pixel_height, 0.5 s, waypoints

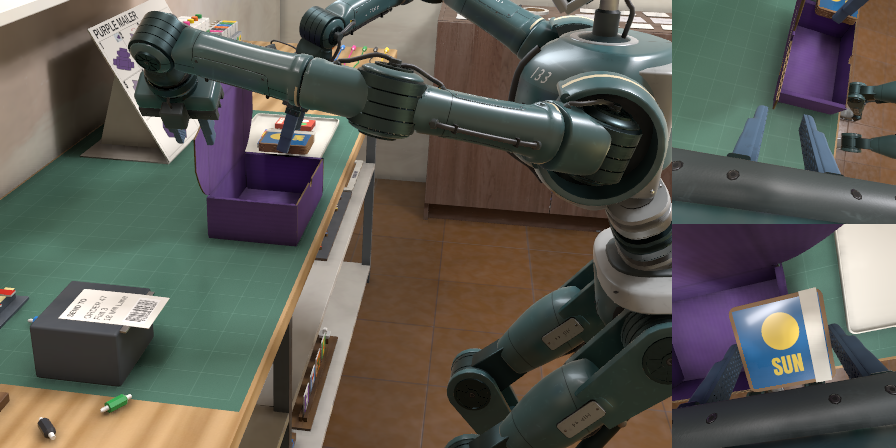R -72 501 1510, -27 96 4, 15 0 99, 90. L -199 408 1229, 10 79 60, 99 -2 -15, 35. Base. Camera 615, 1 41 91, 100 -3 0

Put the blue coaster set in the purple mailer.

R272160114500500500496 L194134206 B500500500
